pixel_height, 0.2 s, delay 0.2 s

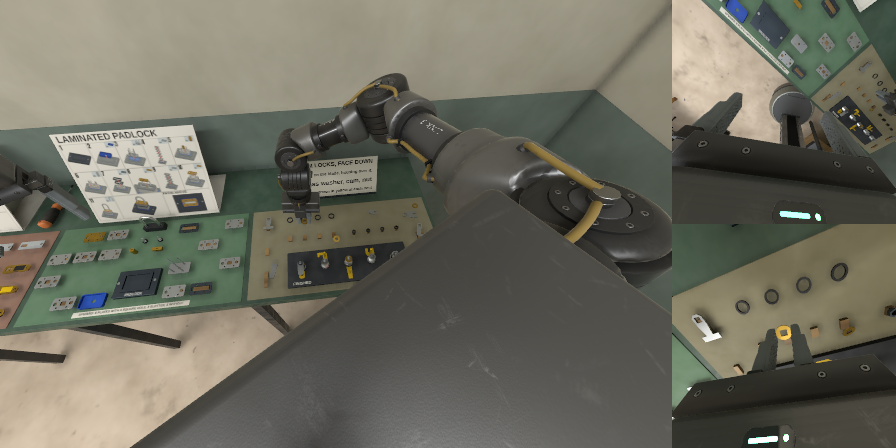R -105 687 450, 0 100 0, 100 0 1, 20. L -477 338 203, 0 100 0, 81 0 58, 110. Head -36 58. Camera 745, 0 85 53, 100 0 0

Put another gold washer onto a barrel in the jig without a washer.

R310230077500495499492 L038229406500500500500 E500500
